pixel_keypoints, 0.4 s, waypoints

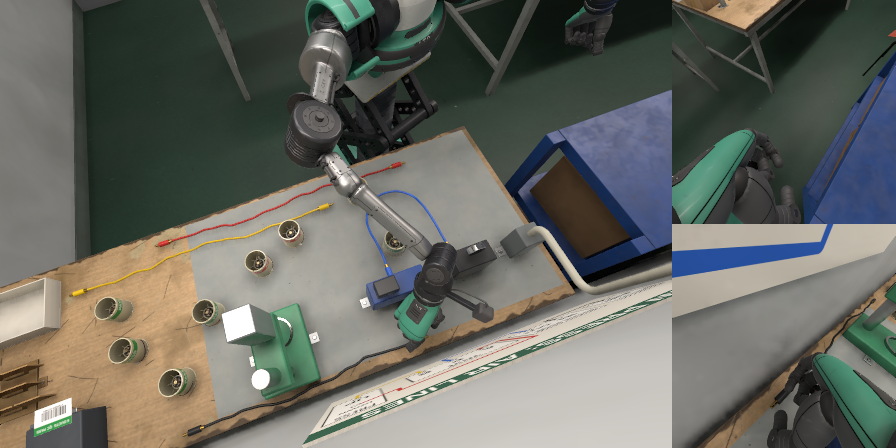R 206 242 704, 42 45 79, -68 73 -5, 14, tips 17 27 106, 17 67 108, 7 43 74, -10 40 66, -21 39 60. L 652 -436 811, 33 73 60, -20 68 -71, 13, tips 17 -27 106, 17 -67 107, 7 -43 74, -10 -41 66, -22 -39 59. Base. Camera 1609, -8 -39 -92

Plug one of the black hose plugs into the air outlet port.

R578646516594656513587670514t500500500i499500500m500500500r500500500l500500500 L759165500755249497748242503t500500500i500500501m500499499r500500500l500500500 B500500500
